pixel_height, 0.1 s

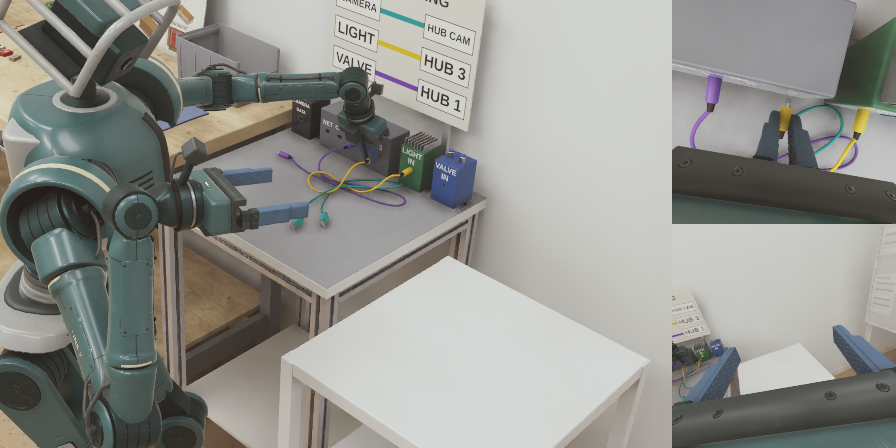R -37 673 1178, 89 7 44, 45 -8 -89, 110. L 138 1044 2009, 25 94 24, 73 -2 -69, 11. Base. Camera 1100, 3 52 85, 100 -6 0

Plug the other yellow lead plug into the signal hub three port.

L371155057500500500489 B500500500
